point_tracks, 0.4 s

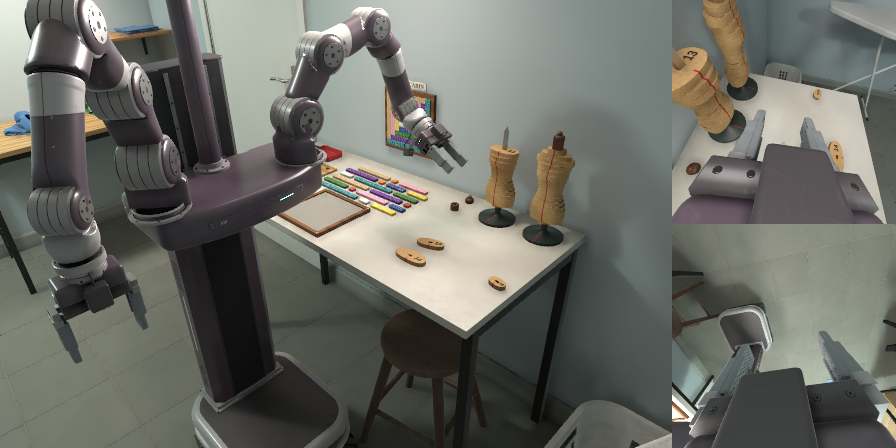R -359 176 770, 6 87 49, -74 37 -56, 94. L 332 -166 1351, 59 76 -28, -74 37 -56, 52. Base. Camera 1514, -6 -87 -49
0: (84.2, 272.1, 0.711)
1: (142.7, 317.2, 0.802)
2: (70.2, 352.9, 0.738)
10: (426.7, 132.7, 1.385)
11: (446.6, 167.0, 1.331)
12: (462.2, 159.3, 1.372)
base: (0.000, 0.000, 0.000)

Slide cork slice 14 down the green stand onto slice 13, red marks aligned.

0: (84.0, 272.3, 0.711)
1: (142.6, 317.3, 0.802)
2: (70.1, 353.2, 0.738)
10: (405.5, 167.7, 1.355)
11: (425.0, 205.3, 1.307)
12: (440.1, 196.8, 1.352)
